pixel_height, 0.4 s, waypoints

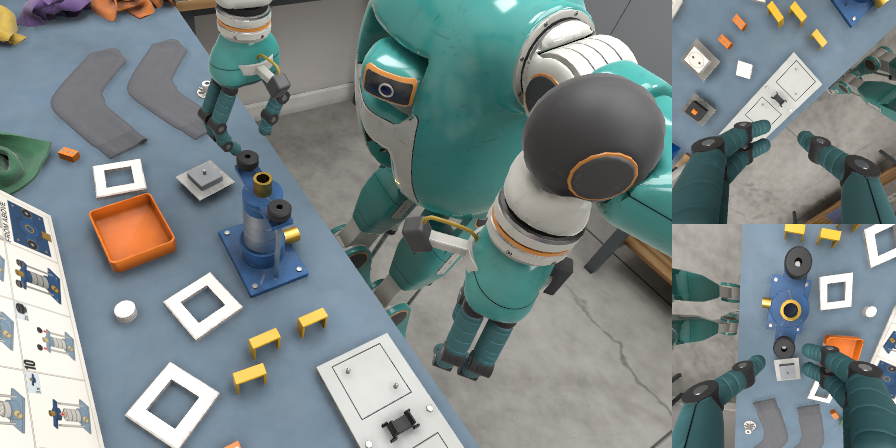R -72 415 518, 0 100 1, -75 1 -66, 39, tips 0 -29 145, 12 27 146, -12 27 146. L 165 387 216, 0 100 0, 32 0 95, 29, tips 0 23 145, 12 -22 146, -12 -22 146. Base. Camera 629, 9 75 66, 99 -12 0

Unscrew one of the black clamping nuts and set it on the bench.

R247139200500499500501t500500501i500500500m500500500 L459331243500500500502t500502500i500499500m500499500 B500500500
